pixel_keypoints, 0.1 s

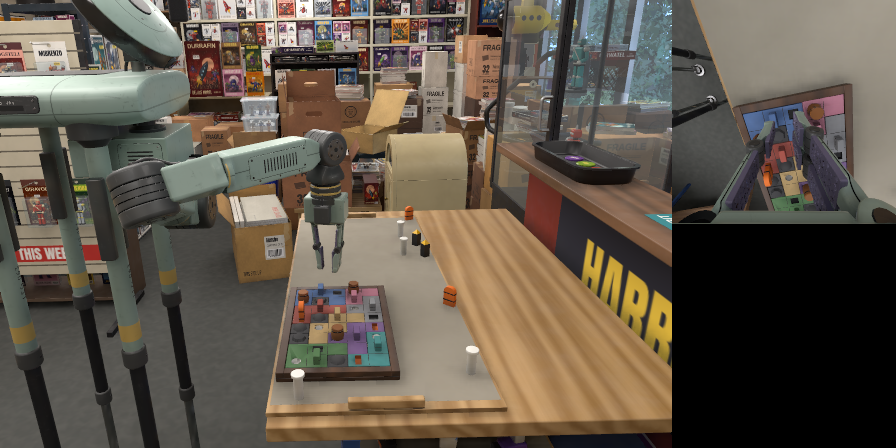R -16 79 1101, 3 94 33, 98 4 -20, 22. Base. Camera 550, -2 -94 -34

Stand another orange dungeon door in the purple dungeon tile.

R504461553496534553514537550 B500500500
